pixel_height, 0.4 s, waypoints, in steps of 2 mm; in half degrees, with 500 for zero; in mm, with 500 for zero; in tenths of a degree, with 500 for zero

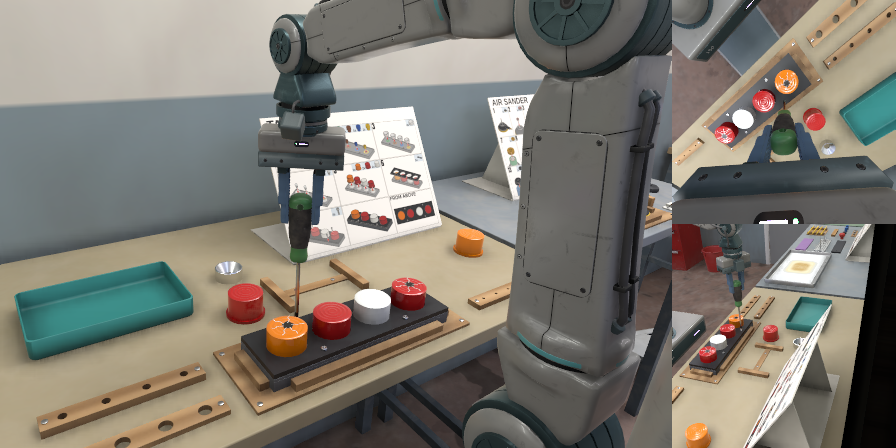R -33 275 667, 1 100 1, -100 1 -1, 31. Base. Camera 1351, 2 40 92, 100 -6 0

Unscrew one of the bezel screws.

R304201545500556501469 B500500500
